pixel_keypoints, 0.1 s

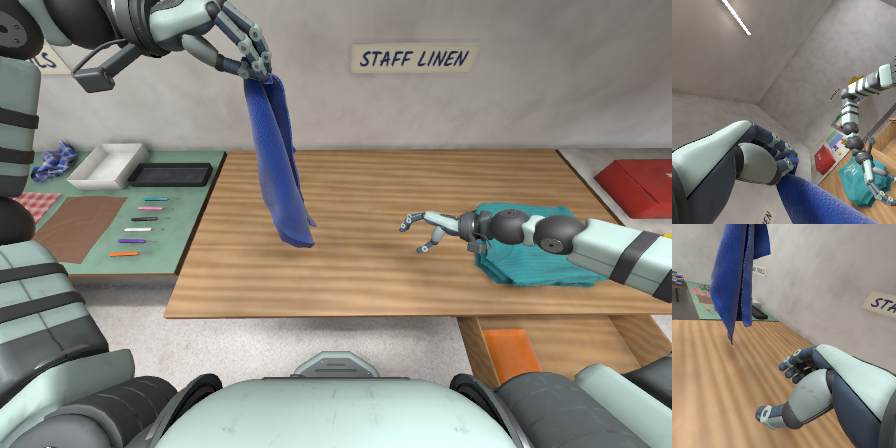R 192 37 580, -55 61 58, -50 -79 35, 52, tips 12 7 104, 18 72 105, 3 72 105, -11 73 102. L -103 -197 301, 69 40 59, -72 38 58, 0, tips 11 -40 102, 19 -47 106, 3 -49 106, -11 -41 102. Base. Head 0 55. Camera 1517, 0 -57 -82

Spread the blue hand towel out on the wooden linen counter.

R613476513582540498564502505t501500500i500500500m500500500r500500500 L323140508421288494429272491t505480489i498517493m501511495r500499500 B500500500 E500499
